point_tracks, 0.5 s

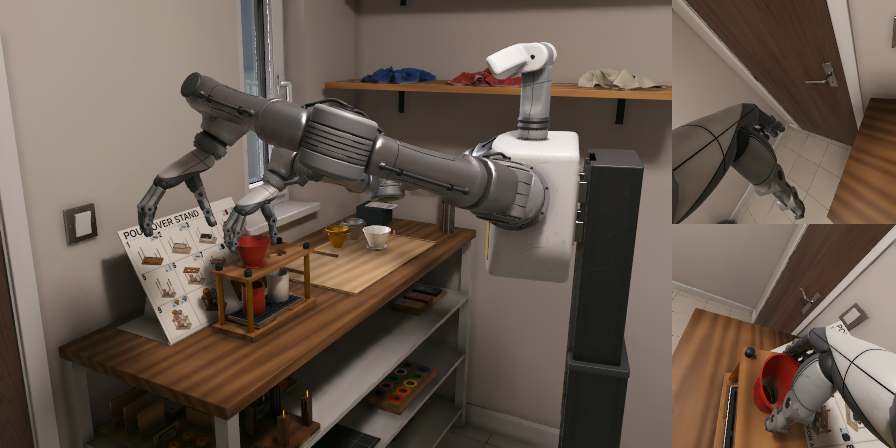R -202 47 1599, 0 96 26, -88 13 -46, 93, tips 10 -1 134, 25 109 136, 7 107 136, -11 106 132. L -301 -1 1239, 1 96 28, 90 -13 41, 104, tips 9 10 133, 25 -112 135, 7 -113 135, -11 -113 131. Base. Camera 1564, -1 -96 -27
0: (251.8, 194.9, 1.567)
1: (274.5, 238.9, 1.625)
2: (231.8, 245.3, 1.573)
3: (0.010, -0.001, 0.134)
4: (0.025, 0.109, 0.136)
5: (0.007, 0.107, 0.136)
6: (-0.011, 0.106, 0.132)
10: (173.6, 160.8, 1.206)
11: (210.3, 218.4, 1.264)
12: (145.8, 226.7, 1.213)
13: (0.009, 0.010, 0.133)
14: (0.025, -0.112, 0.135)
15: (0.007, -0.113, 0.135)
16: (-0.011, -0.113, 0.131)
base: (0.000, 0.000, 0.000)

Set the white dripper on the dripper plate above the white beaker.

0: (251.6, 188.8, 1.563)
1: (276.4, 232.9, 1.623)
2: (229.5, 239.7, 1.566)
3: (0.009, -0.009, 0.133)
4: (0.025, 0.115, 0.134)
5: (0.007, 0.112, 0.136)
6: (-0.011, 0.113, 0.132)
10: (173.6, 160.8, 1.206)
11: (210.2, 218.4, 1.264)
12: (145.7, 226.6, 1.213)
